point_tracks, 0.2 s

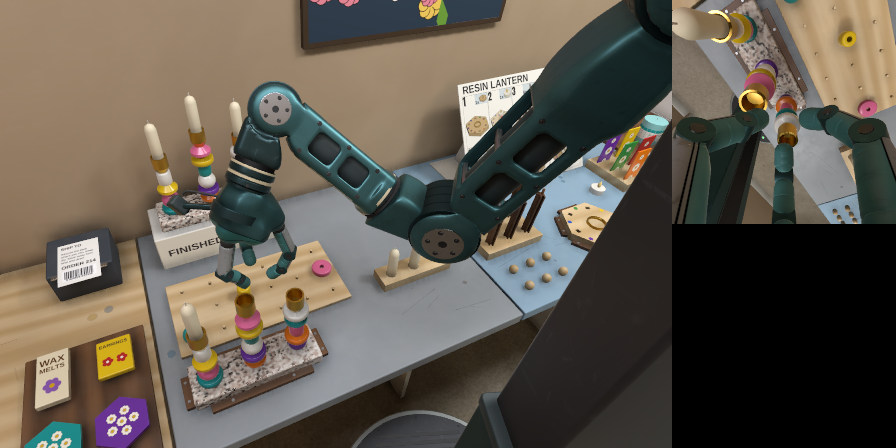R -122 68 647, -3 73 68, 55 -56 62, 32, tips 0 -24 152, 21 12 152, -21 12 152. Base. Camera 730, 3 -73 -68
0: (245.3, 208.0, 0.565)
1: (242.4, 279.2, 0.631)
2: (265.5, 257.7, 0.663)
3: (0.000, -0.024, 0.152)
4: (0.021, 0.012, 0.152)
5: (-0.021, 0.012, 0.152)
base: (0.000, 0.000, 0.000)

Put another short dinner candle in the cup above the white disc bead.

0: (279.7, 205.3, 0.601)
1: (272.7, 272.0, 0.668)
2: (296.2, 253.4, 0.698)
5: (-0.022, 0.012, 0.152)
